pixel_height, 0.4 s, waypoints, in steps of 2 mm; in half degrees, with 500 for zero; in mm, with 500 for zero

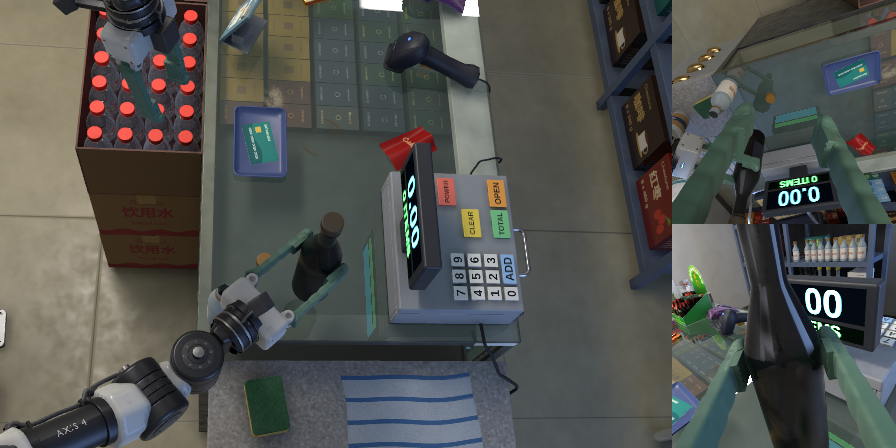R 152 1148 450, 70 9 71, 71 -2 -70, 60. L -89 982 615, 18 98 -8, 42 0 91, 54. Camera 2309, 14 91 40, 99 -15 0

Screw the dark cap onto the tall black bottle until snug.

R339261572501501501490 L156105648476428497500
